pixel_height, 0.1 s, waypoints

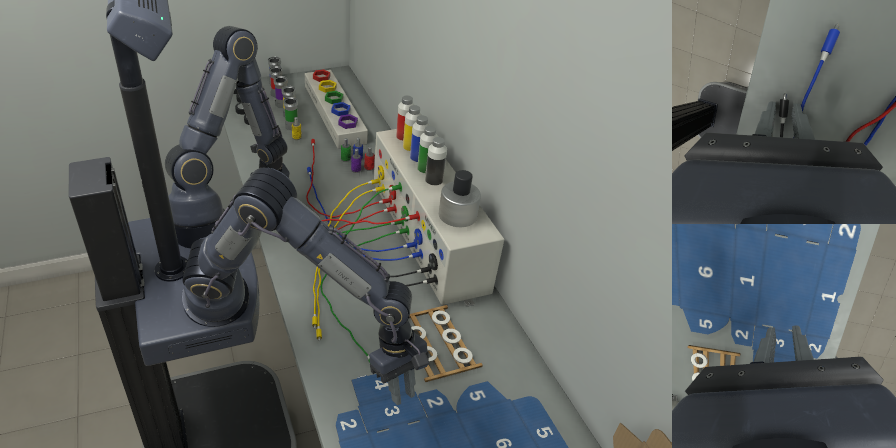R 138 1145 811, 13 97 -22, -85 0 -53, 24. L -211 1278 1634, -13 97 22, 86 0 50, 23. Base. Camera 1301, 0 65 76, 100 0 0

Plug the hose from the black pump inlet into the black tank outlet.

R402393156 L268199014500502500477 B500500500
